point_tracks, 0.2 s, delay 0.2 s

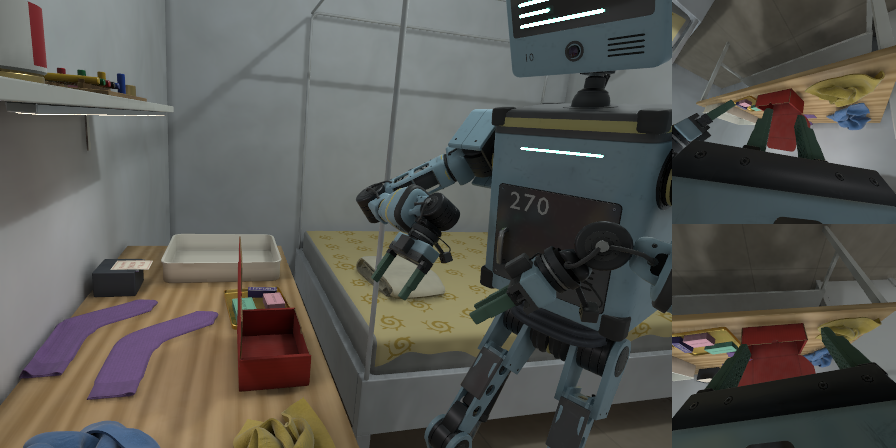R 125 141 944, -58 81 -8, 47 25 -85, 99. L 244 146 684, -67 56 48, -48 17 -86, 32. Base. Camera 523, 7 -97 -24
0: (418.0, 241.4, 0.953)
1: (374.9, 274.6, 0.994)
2: (404.7, 293.8, 0.893)
10: (546.2, 274.7, 0.626)
11: (477.5, 315.8, 0.662)
12: (482.7, 304.9, 0.706)
base: (0.000, 0.000, 0.000)

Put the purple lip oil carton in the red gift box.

0: (417.6, 241.4, 0.954)
1: (374.5, 274.7, 0.995)
2: (404.4, 293.8, 0.894)
10: (545.5, 274.5, 0.627)
11: (476.9, 315.7, 0.662)
12: (482.2, 304.7, 0.707)
base: (0.090, -0.062, 0.010)
